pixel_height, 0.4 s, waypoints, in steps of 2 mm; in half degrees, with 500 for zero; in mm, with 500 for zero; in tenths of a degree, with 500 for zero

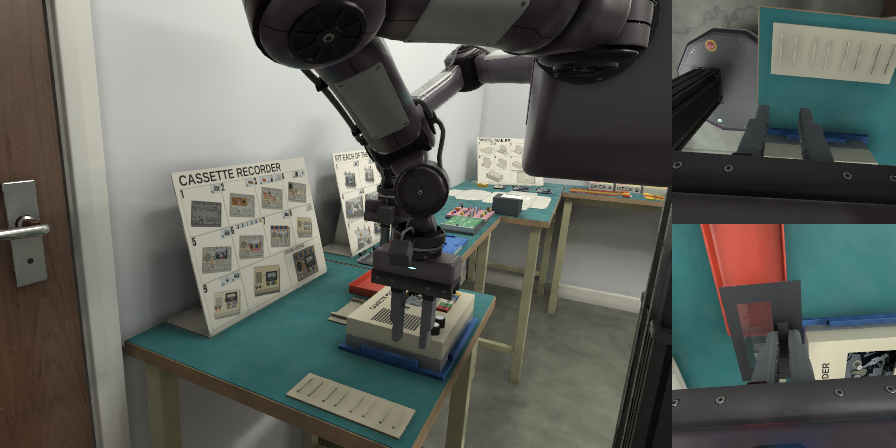R 127 298 951, 0 100 0, 88 0 -47, 9. L 114 296 570, 0 100 0, -87 0 49, 29. Base. Camera 1183, 1 24 97, 100 -3 0

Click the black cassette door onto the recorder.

R417267444500501500491 L410333443500500500500 B500500500
